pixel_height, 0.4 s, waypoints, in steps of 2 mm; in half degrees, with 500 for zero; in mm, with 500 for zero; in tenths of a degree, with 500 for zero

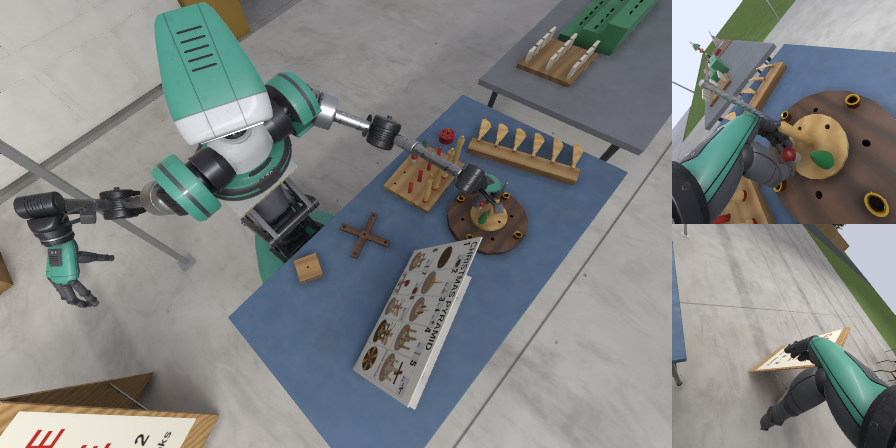R -692 670 234, 0 100 0, -4 0 -100, 96, tips 15 -12 123, 21 106 124, 4 106 125, -13 107 122, -28 104 102. L 356 903 524, -3 100 2, -88 -1 -48, 18, tips 15 -28 124, 24 -63 125, 6 -61 126, -10 -43 56, -22 -42 51. Base. Camera 1744, -12 88 46, 99 13 0

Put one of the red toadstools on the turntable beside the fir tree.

R100278537500498500500t500500500i500500500r500500500 L480201420501496501486t501493498i500503499m500505498r500500500l500501500 B500500500
